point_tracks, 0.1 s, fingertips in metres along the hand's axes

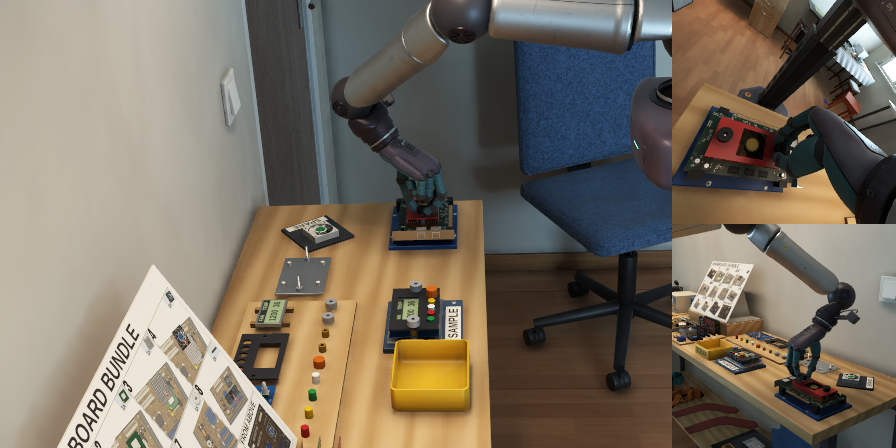R 156 -33 1999, 8 89 45, 93 10 -36, 13, tips 15 32 124, 24 60 125, 6 60 124, -10 40 63, -21 39 57. Base. Camera 1756, -8 -89 -44
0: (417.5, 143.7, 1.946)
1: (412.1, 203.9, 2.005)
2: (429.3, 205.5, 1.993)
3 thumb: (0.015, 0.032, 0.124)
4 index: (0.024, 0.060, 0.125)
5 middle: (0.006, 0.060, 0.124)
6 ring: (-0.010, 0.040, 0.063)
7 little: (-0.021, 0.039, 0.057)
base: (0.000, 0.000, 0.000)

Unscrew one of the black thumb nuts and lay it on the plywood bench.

0: (417.5, 143.6, 1.945)
1: (415.2, 204.4, 2.001)
2: (426.3, 204.7, 1.996)
3 thumb: (0.016, 0.044, 0.121)
4 index: (0.022, 0.053, 0.123)
5 middle: (0.006, 0.057, 0.122)
6 ring: (-0.010, 0.040, 0.060)
7 little: (-0.020, 0.040, 0.055)
